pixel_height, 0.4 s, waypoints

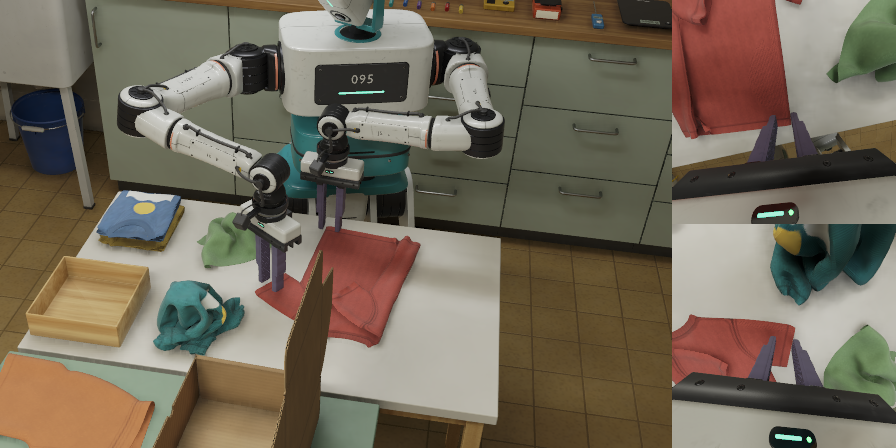R -92 1156 1377, 0 100 0, -71 0 70, 30. L 27 1158 1580, 0 100 0, -97 0 25, 26. Base. Camera 1184, 2 59 81, 100 -3 0

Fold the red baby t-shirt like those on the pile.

R270284016500500500500 L329227015500500500501 B500500500
